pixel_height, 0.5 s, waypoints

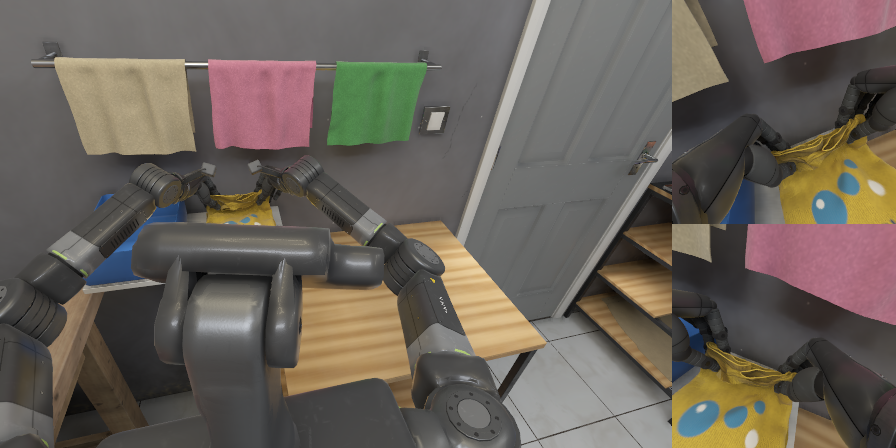R -176 494 797, -46 88 14, -24 -28 93, 0, tips 14 39 126, 22 54 127, 2 49 126, -13 47 121, -28 49 110. L -282 493 768, 33 88 35, 24 28 -93, 3, tips 16 -32 125, 22 -50 126, 5 -51 126, -13 -46 122, -28 -88 110. Base. Camera 731, 4 58 81, 100 -6 0

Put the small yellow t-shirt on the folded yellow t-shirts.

R258198228499500500500t505536483i497479491m503490494 L216202229499500500497t504468486i497518491m500510495r500500500l500499500 B500500500
